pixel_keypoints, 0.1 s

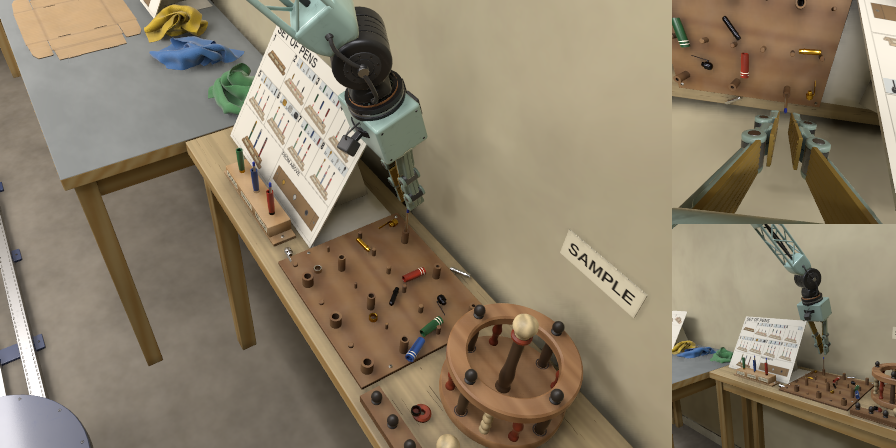R 133 -56 1099, 30 56 78, -49 -61 62, 16. Camera 869, 0 -71 -71

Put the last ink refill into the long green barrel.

R557389501577461501566444501
